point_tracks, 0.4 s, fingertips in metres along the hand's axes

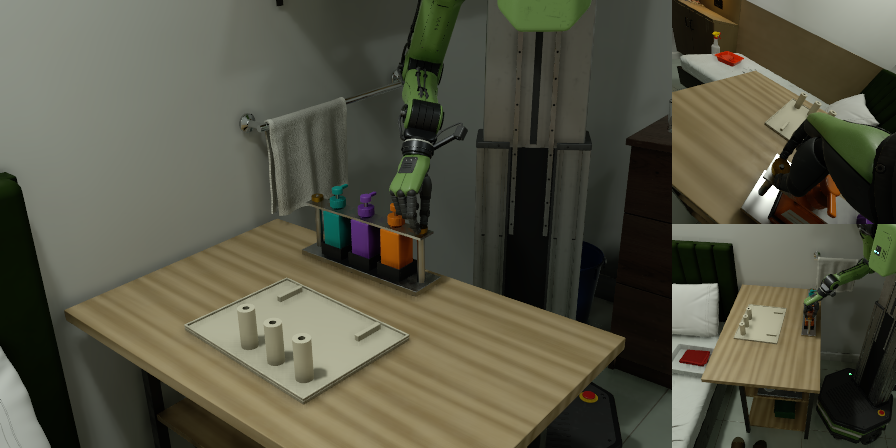R 169 2 1502, 20 94 29, -57 35 -74, 10, tips 12 30 124, 17 64 125, 6 45 63, -10 43 56. Base. Camera 1505, -5 -92 -40
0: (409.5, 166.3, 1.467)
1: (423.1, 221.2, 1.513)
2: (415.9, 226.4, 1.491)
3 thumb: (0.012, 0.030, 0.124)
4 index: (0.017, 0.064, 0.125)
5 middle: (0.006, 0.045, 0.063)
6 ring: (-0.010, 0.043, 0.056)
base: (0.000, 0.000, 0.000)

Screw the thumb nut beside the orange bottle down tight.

0: (408.6, 166.0, 1.467)
1: (422.9, 220.6, 1.514)
2: (414.7, 226.5, 1.489)
3 thumb: (0.013, 0.026, 0.124)
4 index: (0.016, 0.067, 0.125)
5 middle: (0.007, 0.044, 0.063)
6 ring: (-0.010, 0.042, 0.056)
